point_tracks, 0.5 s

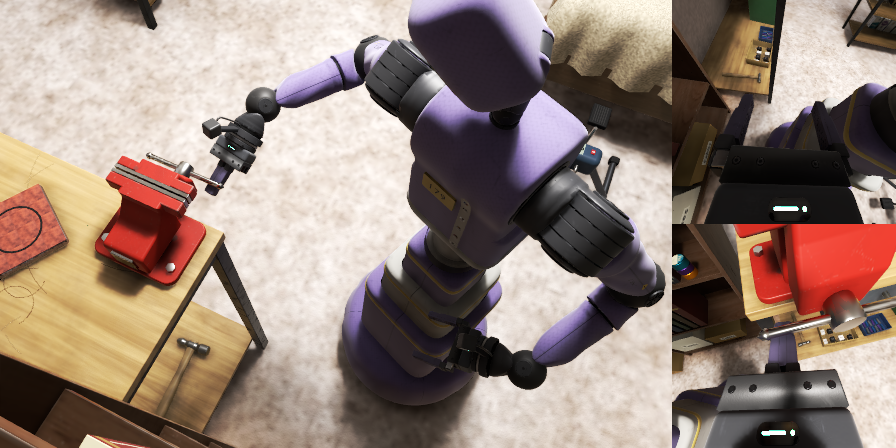R -227 -66 1053, -53 85 7, -82 -53 23, 0. L 167 203 1037, -84 -22 50, 42 -85 33, 68. Camera 1819, 0 -42 -91
0: (245.8, 131.2, 1.045)
1: (216.2, 189.9, 1.051)
2: (207.9, 184.3, 1.055)
10: (491.3, 357.1, 0.978)
11: (435.4, 313.2, 1.052)
12: (417.8, 357.4, 1.023)

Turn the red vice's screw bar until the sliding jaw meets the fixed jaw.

0: (252.8, 119.8, 1.057)
1: (231.8, 183.3, 1.058)
2: (206.9, 166.9, 1.071)
10: (492.5, 357.5, 0.978)
11: (436.5, 313.6, 1.052)
12: (419.0, 357.8, 1.023)
